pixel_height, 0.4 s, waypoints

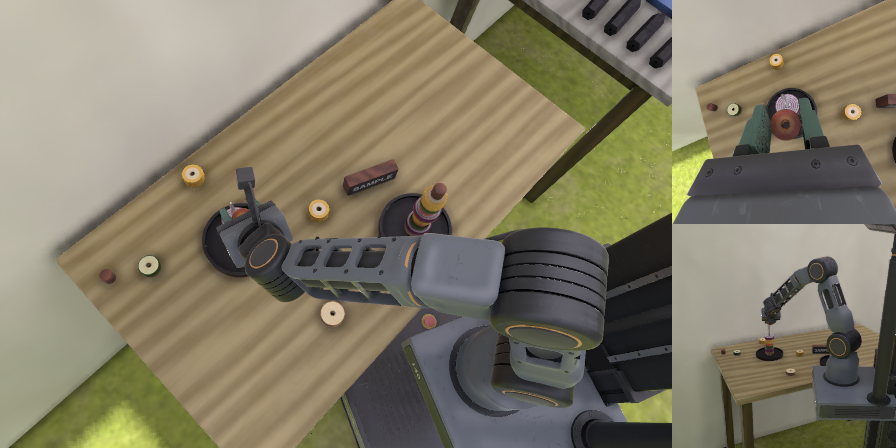R -95 764 311, -38 64 67, 86 -1 51, 36. Base. Camera 1000, 8 93 36, 100 -8 0

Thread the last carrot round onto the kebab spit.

R228195230500500500485 B500500500
